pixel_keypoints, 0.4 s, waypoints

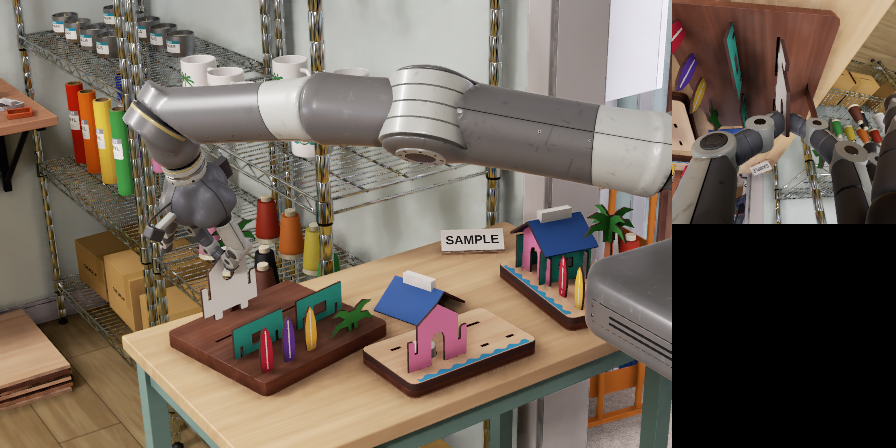R -167 49 1687, 24 69 68, -73 -34 59, 0, tips 0 -10 175, 30 107 171, 0 11 178, -30 104 172. Camera 837, -4 -92 -38

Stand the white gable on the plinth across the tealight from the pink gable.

R397410481427501481418494482t500523487i500495503m500462477r500493504
